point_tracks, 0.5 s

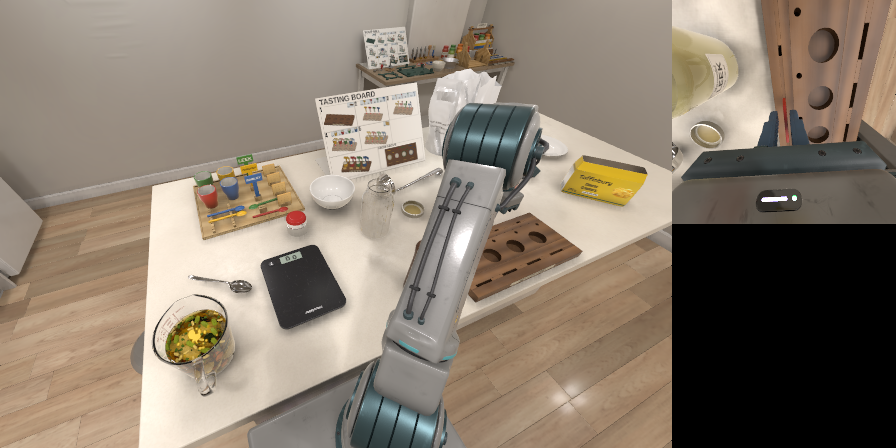R 408 -12 795, 0 72 69, 40 64 -66, 16. Base. Head -24 44. Camera 642, 0 -72 -69
0: (499.4, 183.5, 0.712)
1: (477.4, 214.8, 0.807)
2: (486.9, 223.0, 0.783)
base: (0.000, 0.000, 0.000)
head: (-0.418, 0.767)

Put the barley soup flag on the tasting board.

0: (499.2, 169.6, 0.691)
1: (476.9, 203.5, 0.786)
2: (486.8, 211.4, 0.762)
